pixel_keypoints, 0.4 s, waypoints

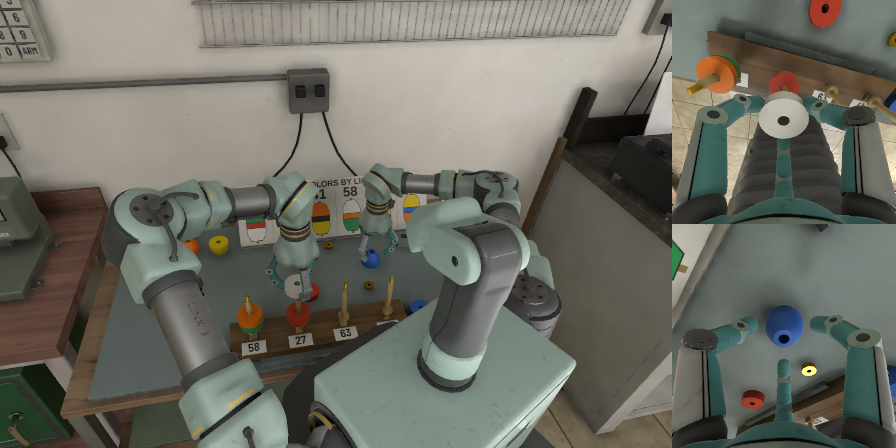R 105 75 1222, -3 77 63, 45 58 -68, 67, tips 0 -42 147, 36 21 146, -36 21 147. L -84 133 916, -3 78 63, 57 -50 65, 48, tips 0 32 146, 28 -16 146, -27 -16 146. Base. Camera 890, 3 -77 -63

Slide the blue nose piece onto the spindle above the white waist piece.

R537504519527537514540562521t500508500i494497500m506497500 L460560544468606534454626547t500481493i475514488m524513489 B500500500
